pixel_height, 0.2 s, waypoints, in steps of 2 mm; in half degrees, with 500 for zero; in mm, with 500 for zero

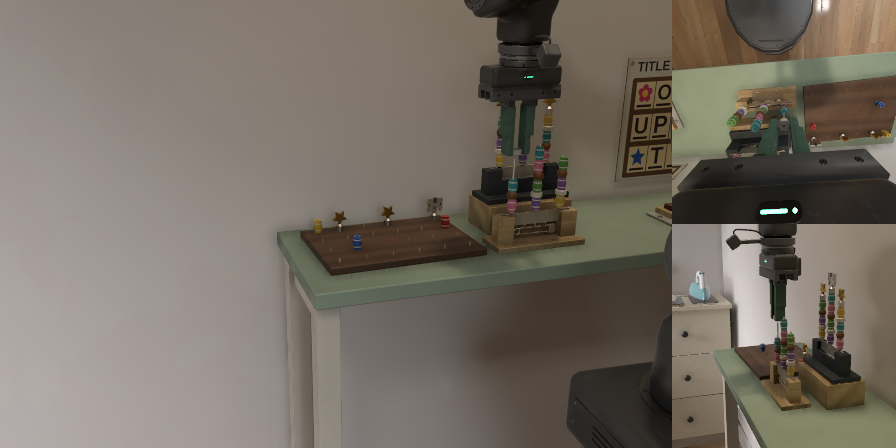R 268 261 1107, 0 100 -1, -96 0 -28, 16. Camera 1262, 0 33 95, 100 1 0

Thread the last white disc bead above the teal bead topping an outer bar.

R515146500500501500496
